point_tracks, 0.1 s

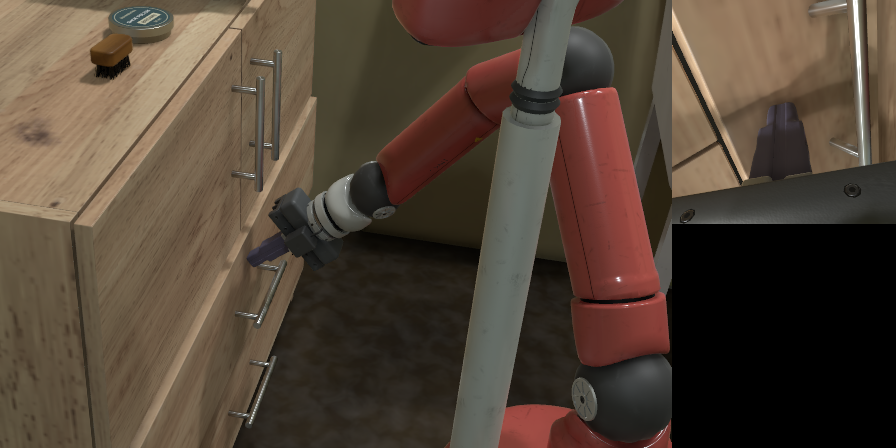R -118 49 1498, -78 43 44, 59 74 32, 0. Camera 981, 6 -84 -53
0: (318.5, 220.9, 1.445)
1: (252.1, 250.8, 1.495)
2: (260.3, 260.5, 1.501)

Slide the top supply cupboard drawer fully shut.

0: (309.8, 219.8, 1.447)
1: (243.6, 249.4, 1.497)
2: (251.8, 259.2, 1.503)
